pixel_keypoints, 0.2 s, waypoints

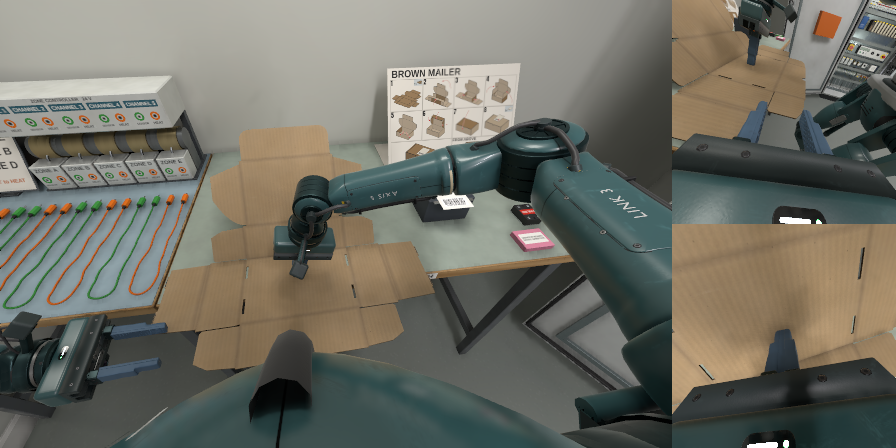R -83 100 556, -23 67 71, -96 -4 -27, 0. L -296 199 420, 95 -4 32, 25 70 -67, 46. Base. Head -8 46. Camera 1333, 0 -70 -71

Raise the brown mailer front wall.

R470524517470575515457576513 L236741525326727558329701493 B500500500
